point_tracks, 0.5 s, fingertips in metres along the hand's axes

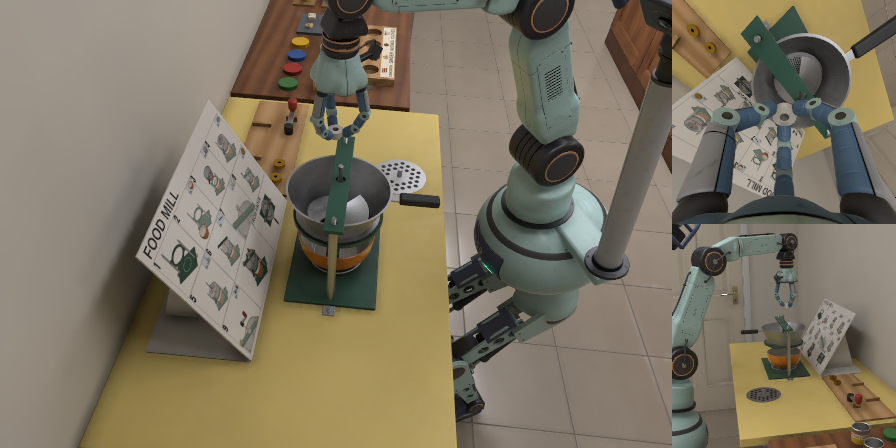R 0 -171 986, -5 70 72, 29 70 -66, 21, tips 0 -18 146, 16 10 146, -16 9 147. Base. Camera 882, 4 -70 -71
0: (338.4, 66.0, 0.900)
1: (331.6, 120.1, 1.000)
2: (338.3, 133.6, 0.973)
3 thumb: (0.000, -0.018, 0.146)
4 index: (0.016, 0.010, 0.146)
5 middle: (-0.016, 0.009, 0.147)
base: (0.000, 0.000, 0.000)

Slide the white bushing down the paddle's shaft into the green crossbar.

0: (346.8, 89.6, 0.894)
1: (339.6, 144.9, 0.987)
2: (345.7, 153.5, 0.971)
3 thumb: (0.000, -0.005, 0.140)
4 index: (0.002, 0.002, 0.138)
5 middle: (0.000, 0.000, 0.137)
